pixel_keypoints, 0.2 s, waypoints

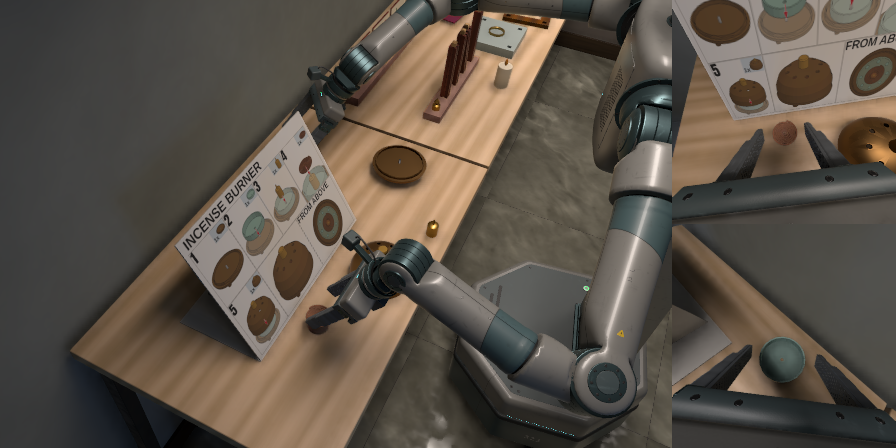R -110 -206 1541, -62 60 50, -19 -73 65, 116. L -22 158 1193, -52 35 78, 47 -65 60, 75. Camera 1867, 3 -67 -74

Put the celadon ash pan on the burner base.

R483331504 L521596500
